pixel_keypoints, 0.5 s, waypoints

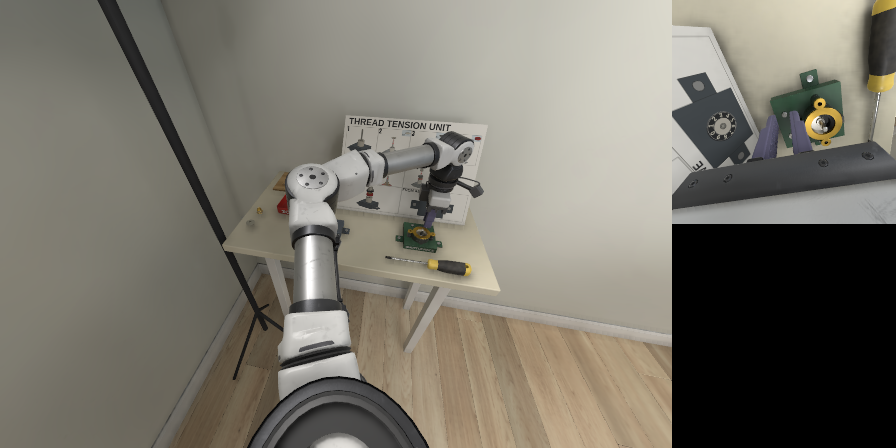R 275 -9 680, 0 74 67, -26 65 -72, 18. Base. Head 1 42. Camera 496, 0 -74 -67

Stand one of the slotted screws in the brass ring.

R600450516588493514589506514 B500500500
